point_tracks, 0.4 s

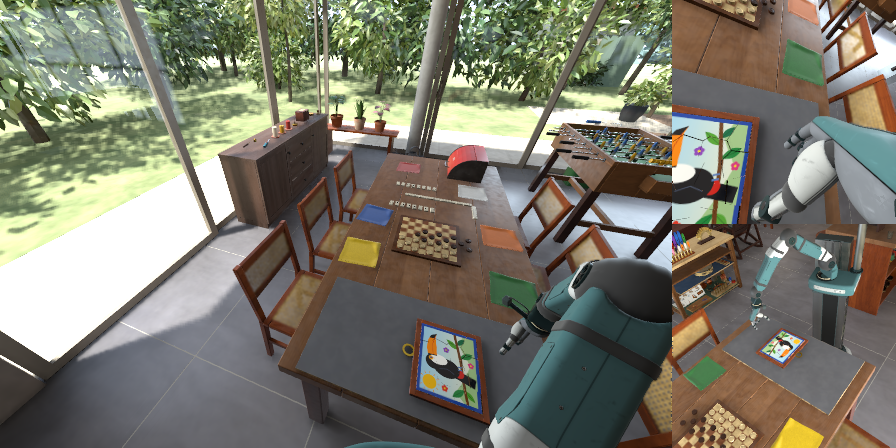R 535 380 765, -40 85 34, 72 6 69, 59, tips 15 -4 124, 15 97 125, 6 43 74. Base. Camera 1715, 0 -80 -61
0: (532.7, 317.2, 0.725)
1: (503.7, 348.7, 0.738)
2: (509.7, 341.6, 0.792)
3: (0.015, -0.004, 0.124)
4: (0.015, 0.097, 0.125)
5: (0.006, 0.043, 0.074)
base: (0.000, 0.000, 0.000)

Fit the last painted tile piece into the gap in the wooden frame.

0: (534.7, 317.5, 0.721)
1: (505.1, 348.7, 0.734)
2: (511.1, 342.2, 0.788)
5: (0.006, 0.043, 0.075)
